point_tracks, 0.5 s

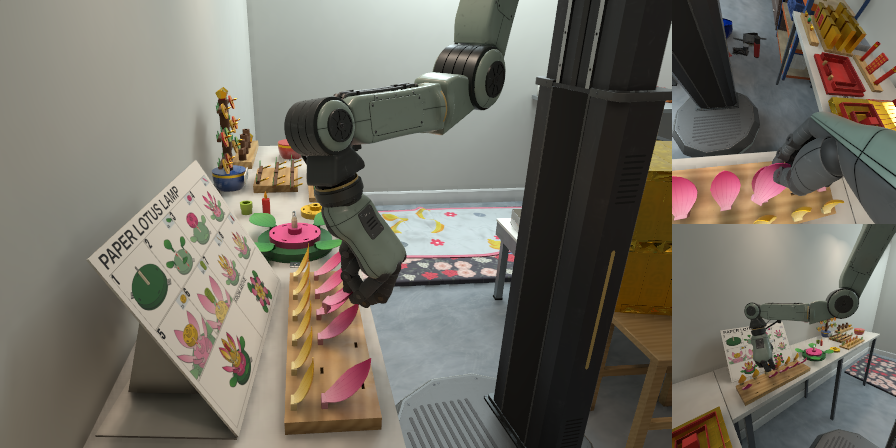R 30 97 764, -26 71 65, 81 53 -25, 0, tips 20 48 148, 30 64 150, 9 64 150, -14 51 68. Base. Camera 517, 0 -92 -38
0: (379.7, 231.5, 0.685)
1: (349.4, 282.9, 0.766)
2: (360.2, 290.2, 0.761)
3: (0.020, 0.048, 0.148)
4: (0.030, 0.064, 0.150)
5: (0.009, 0.064, 0.150)
6: (-0.014, 0.051, 0.068)
base: (0.000, 0.000, 0.000)

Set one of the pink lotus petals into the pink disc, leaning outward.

0: (338.7, 212.9, 0.720)
1: (349.6, 245.2, 0.827)
2: (352.1, 255.6, 0.817)
3: (0.021, 0.056, 0.146)
4: (0.030, 0.060, 0.148)
5: (0.008, 0.061, 0.148)
